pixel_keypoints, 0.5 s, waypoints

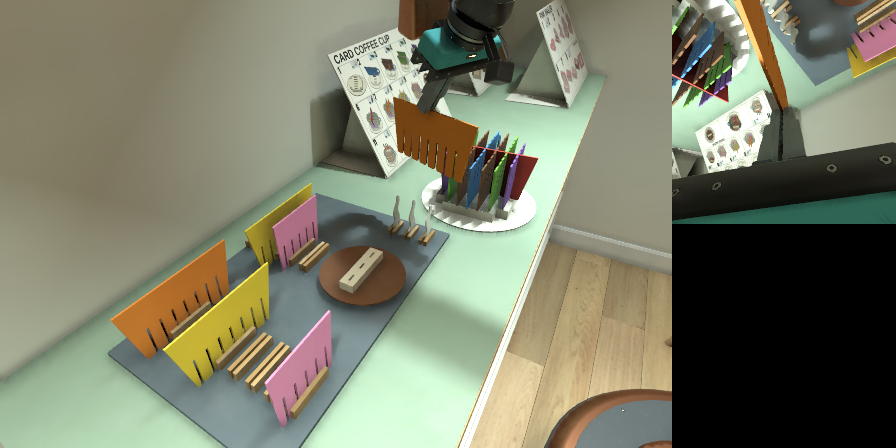R 143 -188 626, -22 48 85, -85 34 -41, 2. Camera 462, -5 -82 -57

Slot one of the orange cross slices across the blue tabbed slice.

R699205661650298617648303615
